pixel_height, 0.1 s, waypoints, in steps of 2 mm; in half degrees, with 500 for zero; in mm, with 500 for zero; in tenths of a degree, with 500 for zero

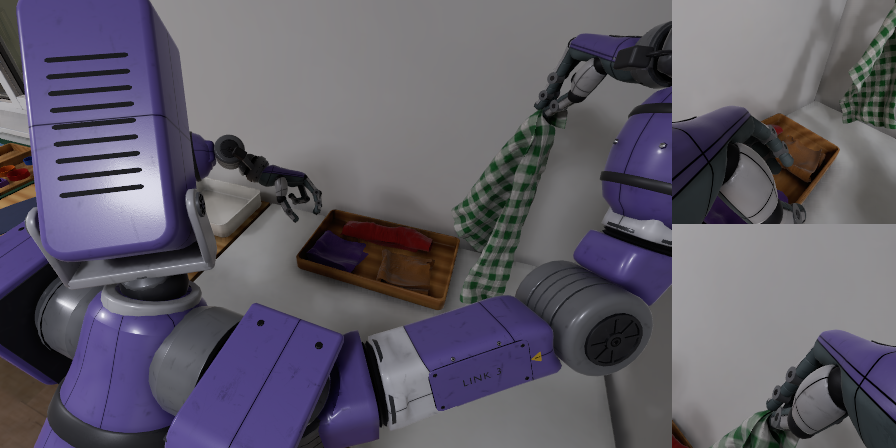R 311 186 522, -17 87 46, -1 -47 88, 0, tips 14 37 125, 24 48 125, 6 49 125, -10 43 56. L -87 481 670, 38 71 -60, -86 3 -51, 40, tips 15 -19 124, 24 -74 125, 6 -75 125, -10 -40 66. Base. Camera 1468, -2 61 79, 100 3 0

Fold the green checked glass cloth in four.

R547101641500501500500t503520493i497492497m499491495r500500500 L304212493502501501500t500501500i500500500m500502500r500500500 B500500500
